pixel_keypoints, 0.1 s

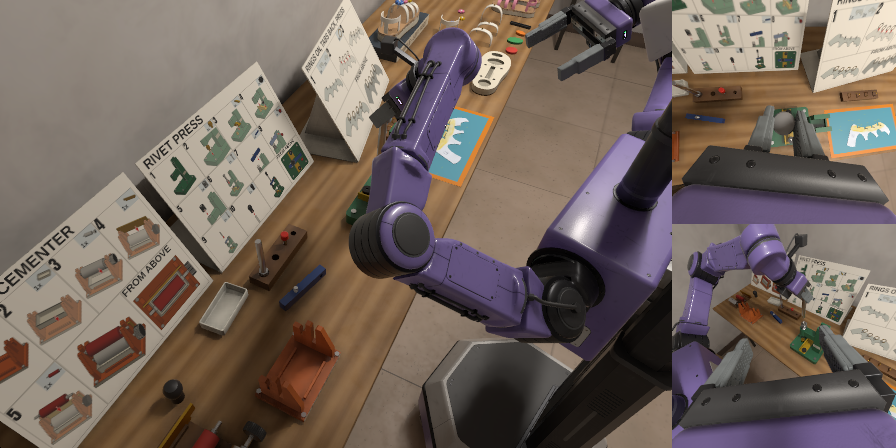R 377 -301 857, -86 48 19, -30 -76 58, 94. L 94 -215 954, -45 24 86, 66 -56 50, 29. Base. Camera 1649, 0 -66 -75

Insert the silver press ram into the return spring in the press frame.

R775189500 L585304521556340516544353522 B500500500
